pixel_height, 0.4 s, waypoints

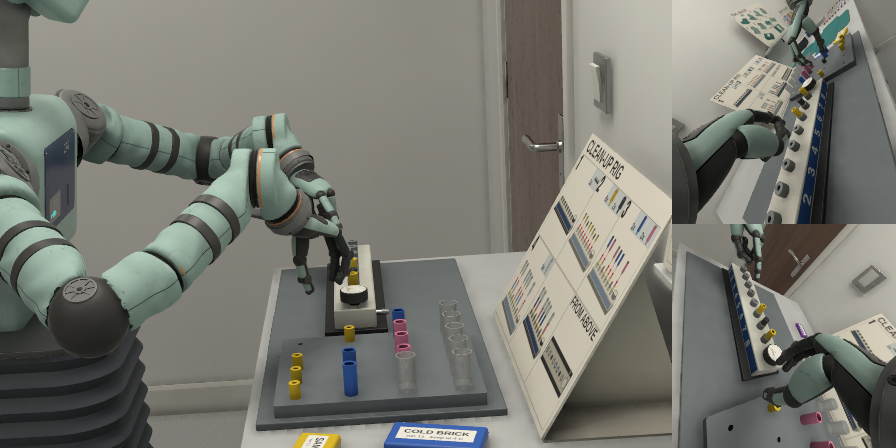R -52 472 1474, 3 100 7, 77 -7 64, 34, tips 13 16 105, 20 63 105, 6 63 105. L -50 481 1736, 17 97 -20, -62 26 74, 0, tips 28 -65 80, 24 -92 102, 5 -34 53. Base. Camera 576, -2 26 97, 100 7 0

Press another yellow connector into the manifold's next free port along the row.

R295328081497500498501t500500500i500501500m500500500 L325235095t500499500i500500500m500499500 B500500500
